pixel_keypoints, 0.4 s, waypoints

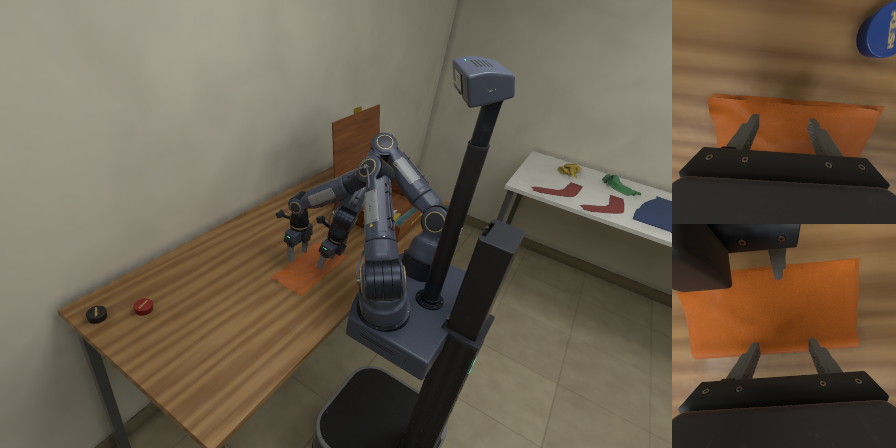R -38 138 1523, -30 70 64, 57 -41 72, 70. L -146 114 1539, -10 84 53, 57 -39 72, 70. Base. Camera 1006, 11 -83 -55

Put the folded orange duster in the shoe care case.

R494535505477576504491558504 L466514522471544521457560522 B500500500
